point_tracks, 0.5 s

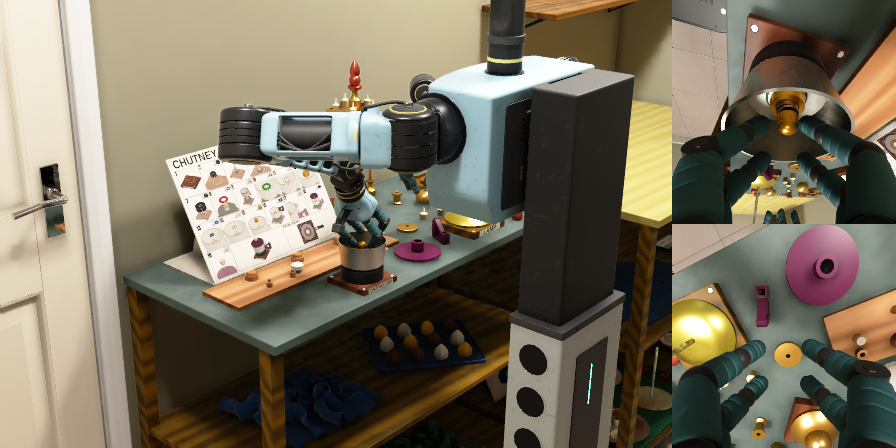R 197 -92 2320, 0 93 36, -91 15 -38, 30, tips 18 -23 131, 19 23 131, -19 23 131, -19 -23 132. L 62 27 2102, 23 67 71, -88 -16 44, 23, tips 19 20 131, 19 -20 131, -19 -20 131, -19 20 131. Base. Camera 887, -1 -93 -36
0: (421.9, 133.1, 2.277)
1: (430.0, 181.9, 2.330)
2: (411.0, 184.8, 2.311)
3: (0.018, -0.023, 0.131)
4: (0.019, 0.023, 0.131)
5: (-0.019, 0.023, 0.131)
6: (-0.019, -0.023, 0.132)
10: (351.9, 196.5, 2.017)
11: (355.3, 234.3, 2.111)
12: (373.9, 237.7, 2.092)
13: (0.019, 0.020, 0.131)
14: (0.019, -0.020, 0.131)
15: (-0.019, -0.020, 0.131)
16: (-0.019, 0.020, 0.131)
base: (0.000, 0.000, 0.000)

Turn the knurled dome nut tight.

0: (421.9, 133.3, 2.277)
1: (430.0, 182.0, 2.330)
2: (411.0, 185.0, 2.311)
6: (-0.019, -0.023, 0.131)
10: (365.8, 196.0, 2.013)
11: (349.7, 234.1, 2.102)
12: (370.2, 232.6, 2.109)
13: (0.019, 0.021, 0.131)
15: (-0.019, -0.019, 0.131)
16: (-0.019, 0.019, 0.131)
